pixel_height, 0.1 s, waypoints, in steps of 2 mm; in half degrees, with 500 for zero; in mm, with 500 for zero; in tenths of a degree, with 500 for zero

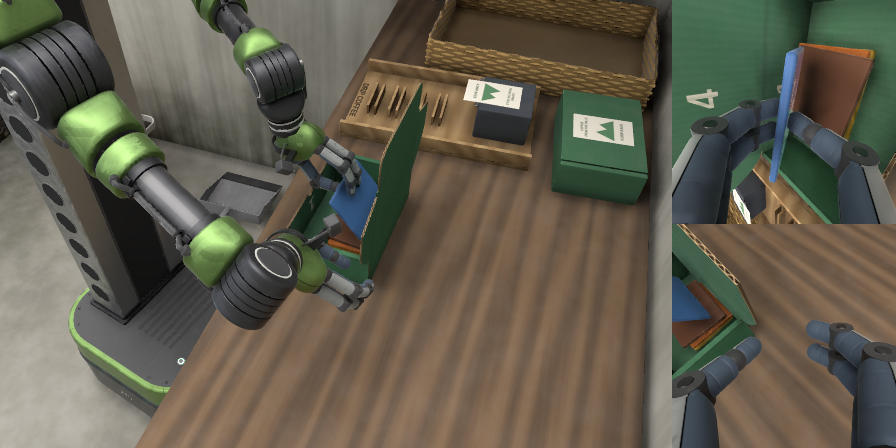R 19 720 548, 64 70 31, 45 -1 -89, 39, tips 0 -29 145, 12 28 147, -12 28 146. L 16 757 772, 70 66 -28, -61 75 25, 3, tips 0 11 145, 12 -9 146, -12 -10 146. Base. Camera 1687, 0 74 67, 100 0 0

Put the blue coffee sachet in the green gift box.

R350275483499500500501i500500500m500500500 L348195454499500500497t500494498i500505498m500506498 B500500500
